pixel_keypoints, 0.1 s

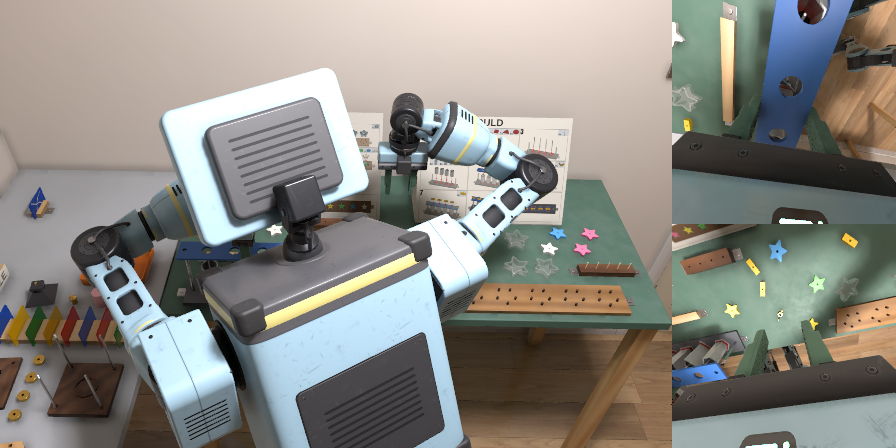R 151 -85 1428, -1 73 68, 100 1 0, 44. L -206 65 1407, -1 72 69, -1 69 -72, 55. Base. Camera 1164, 1 -73 -68

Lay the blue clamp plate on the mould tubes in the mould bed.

R566385500 L407486501412556503414527498 B500500500
